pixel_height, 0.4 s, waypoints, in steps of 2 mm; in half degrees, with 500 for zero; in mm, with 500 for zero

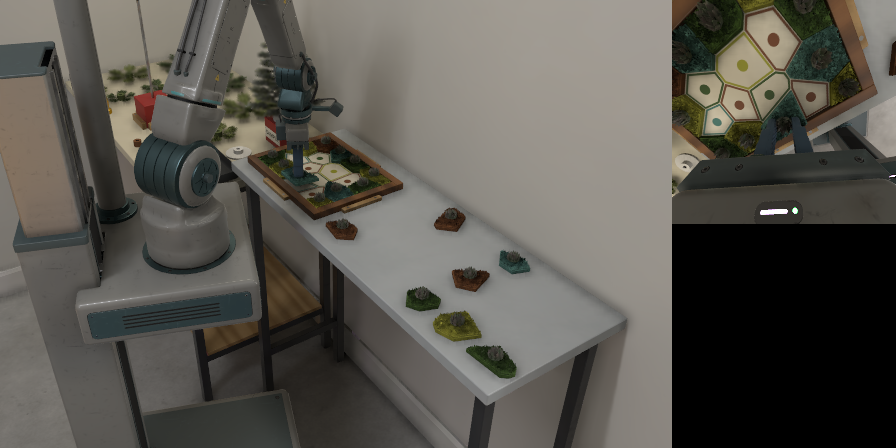R -89 792 1417, 0 100 0, 8 0 -100, 21. Camera 1621, 0 55 83, 100 1 0

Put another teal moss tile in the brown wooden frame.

R297173406500500500497
